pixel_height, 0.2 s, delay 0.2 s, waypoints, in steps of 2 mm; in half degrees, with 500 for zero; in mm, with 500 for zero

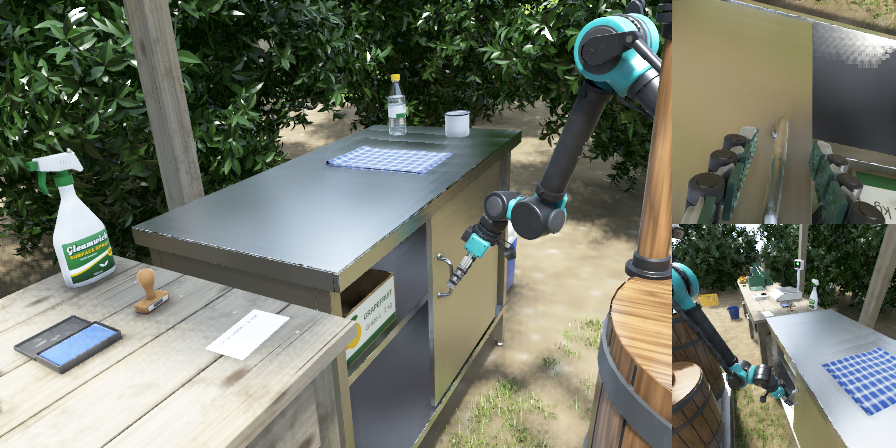R 271 687 1279, -40 88 26, -54 0 -84, 44. Camera 1326, -3 36 93, 100 9 0

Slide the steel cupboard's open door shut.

R452279315500500500500
